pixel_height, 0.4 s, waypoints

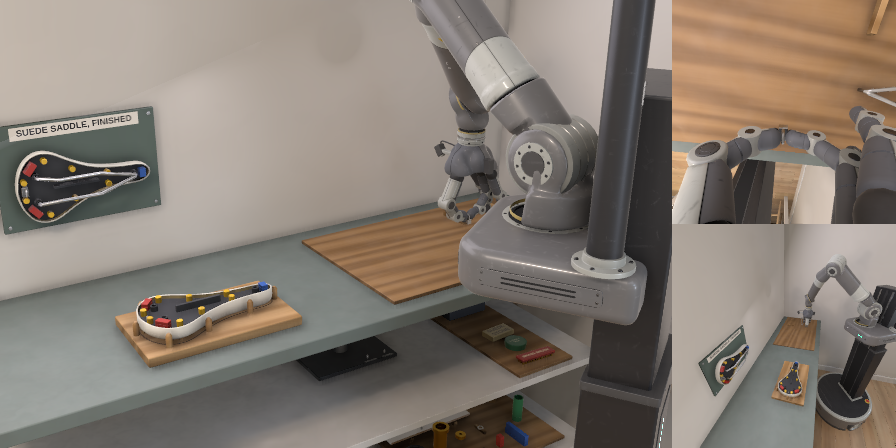R 288 703 1807, 0 100 1, 81 -1 59, 4, tips 0 -16 158, 30 94 176, 0 12 160, -30 102 174. Base. Camera 803, 0 37 93, 100 1 0

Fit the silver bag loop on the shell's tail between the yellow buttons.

R424227100499447500496t500506496i500500500m500490494r500506495 B500500500
